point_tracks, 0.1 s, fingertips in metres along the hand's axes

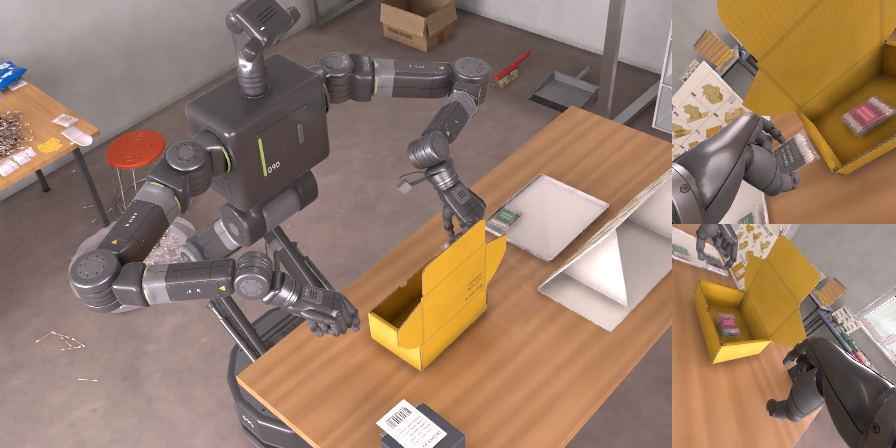R 3 211 1589, 29 72 63, 95 -15 -26, 39, tips 15 9 124, 15 84 125, 6 44 74, -10 40 66, -22 39 59. L 287 35 1797, 12 73 67, -69 -43 59, 33, tips 14 -14 124, 14 -79 125, 6 -45 63, -10 -42 56, -22 -41 51. Base. Camera 1381, -11 -74 -66
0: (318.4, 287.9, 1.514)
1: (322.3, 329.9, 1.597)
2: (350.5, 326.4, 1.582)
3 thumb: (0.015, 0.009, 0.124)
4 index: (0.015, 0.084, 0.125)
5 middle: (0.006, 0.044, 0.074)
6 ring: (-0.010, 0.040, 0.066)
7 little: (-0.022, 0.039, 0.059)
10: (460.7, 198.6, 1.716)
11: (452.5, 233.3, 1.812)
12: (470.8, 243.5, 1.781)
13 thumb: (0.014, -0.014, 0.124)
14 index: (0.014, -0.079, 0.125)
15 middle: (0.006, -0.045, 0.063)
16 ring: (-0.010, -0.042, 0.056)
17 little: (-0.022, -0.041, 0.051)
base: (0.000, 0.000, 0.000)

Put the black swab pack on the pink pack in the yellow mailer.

0: (318.3, 287.9, 1.514)
1: (322.3, 329.9, 1.597)
2: (350.4, 326.4, 1.582)
3 thumb: (0.015, 0.010, 0.124)
7 little: (-0.021, 0.039, 0.059)
10: (448.6, 213.1, 1.684)
11: (443.6, 249.2, 1.776)
12: (456.7, 256.7, 1.754)
13 thumb: (0.015, -0.034, 0.121)
14 index: (0.017, -0.059, 0.122)
